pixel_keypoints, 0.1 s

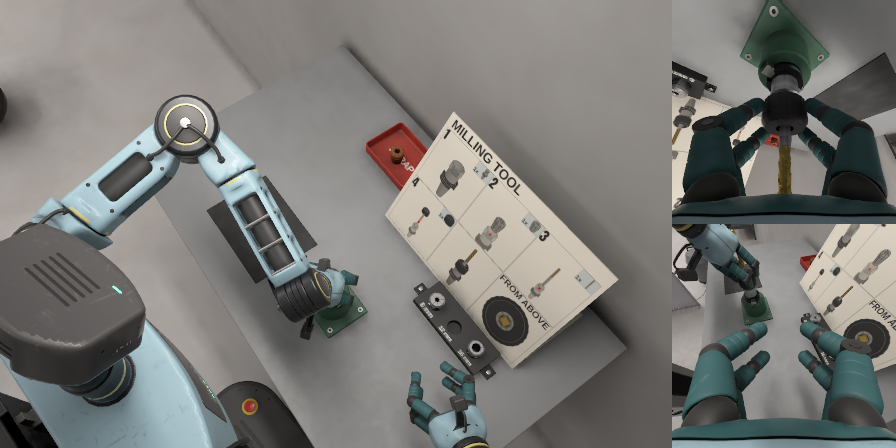R 159 258 970, -24 -51 82, 95 -28 10, 33, tips 18 -25 131, 19 24 131, -19 25 131, -19 -25 131. L -12 107 1126, 17 -1 99, -95 -25 16, 40, tips 19 28 131, 19 -28 131, -19 -24 130, -19 24 130. Base. Camera 1189, -4 -45 -89

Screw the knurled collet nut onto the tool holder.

R626823501579741500612725501t500500500i500500500m500499500r500500500 L488594501474580499511583505t500507500i500493500m500489500r500510501 B500500500
